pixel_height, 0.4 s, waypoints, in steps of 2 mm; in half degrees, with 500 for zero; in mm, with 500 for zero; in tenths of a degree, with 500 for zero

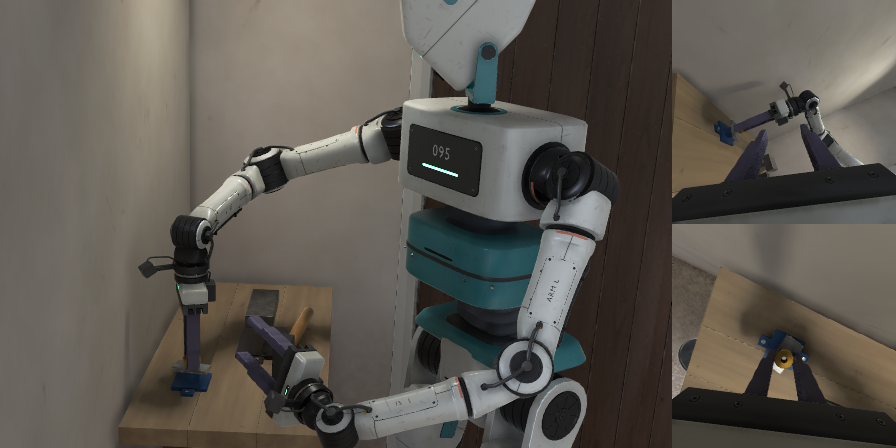R -252 739 1561, 0 100 0, -27 0 96, 33. L -123 623 1399, -59 -20 78, 28 -96 -3, 60. Base. Camera 1533, 1 28 96, 100 -4 0

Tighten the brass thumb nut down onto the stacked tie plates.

R190358397499601501491 L250339455 B500500500
